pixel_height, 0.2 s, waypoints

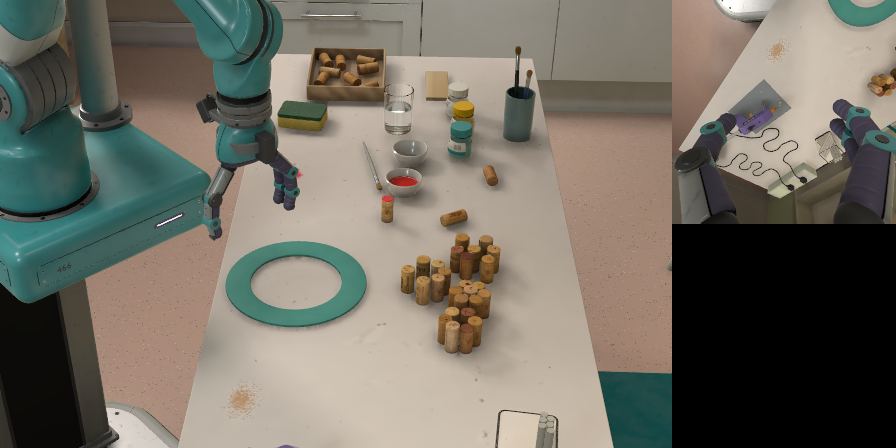R -102 704 1078, 0 100 0, 76 0 66, 84, tips 0 -50 122, 10 48 123, -10 48 123. Camera 1000, 0 56 83, 100 1 0

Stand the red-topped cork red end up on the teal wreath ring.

R268203278501503499484t500506500i500488500m500488500
